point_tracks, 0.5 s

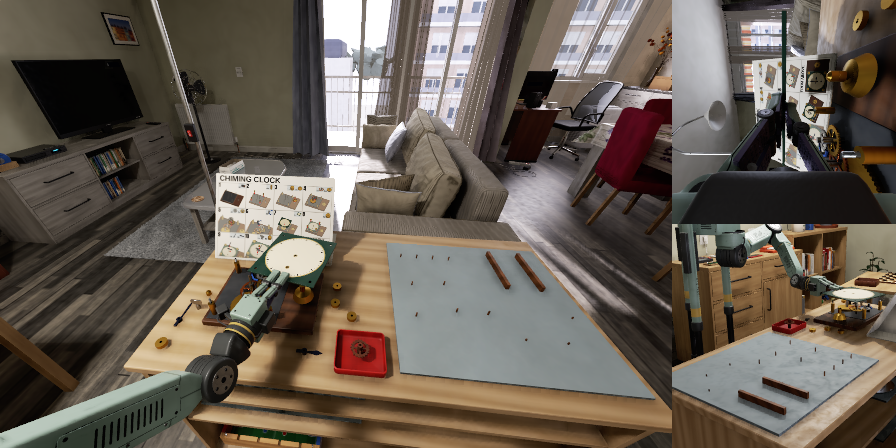R -144 139 632, 32 -54 78, 1 83 56, 4. Base. Camera 606, 0 -83 -56
0: (250.8, 317.2, 0.539)
1: (277.6, 274.5, 0.626)
2: (278.9, 281.1, 0.639)
base: (0.000, 0.000, 0.000)

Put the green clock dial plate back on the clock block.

0: (208.5, 339.5, 0.516)
1: (232.7, 290.4, 0.608)
2: (234.6, 295.7, 0.619)
